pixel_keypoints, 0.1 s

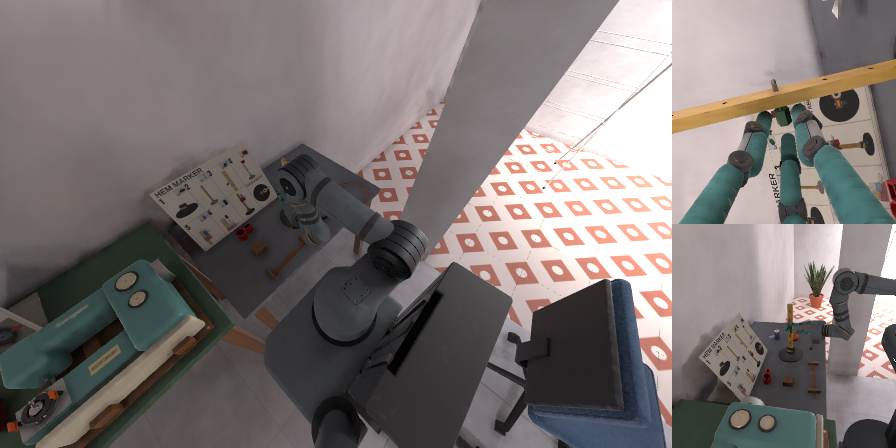R -218 -143 923, -52 -59 62, 51 37 78, 26. Camera 878, 0 -57 -82

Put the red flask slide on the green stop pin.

R458470500441442494451452505
